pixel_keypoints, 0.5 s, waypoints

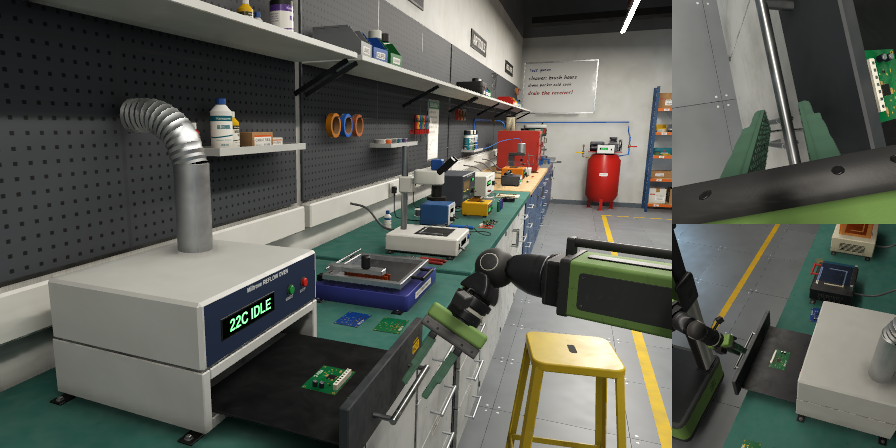R 149 293 958, -56 83 -2, -80 -54 27, 32. Camera 481, 0 -98 -18

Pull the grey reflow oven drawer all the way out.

R618611489593705488569679489
